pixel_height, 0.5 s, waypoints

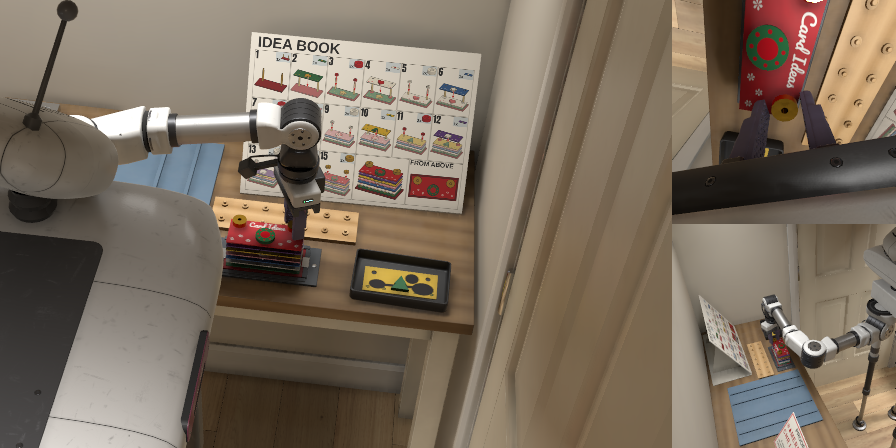R 25 1346 1397, 0 100 0, -33 0 94, 32. Base. Camera 1434, 5 69 72, 100 -7 0

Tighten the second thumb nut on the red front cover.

R294224087500396500500 B500500500
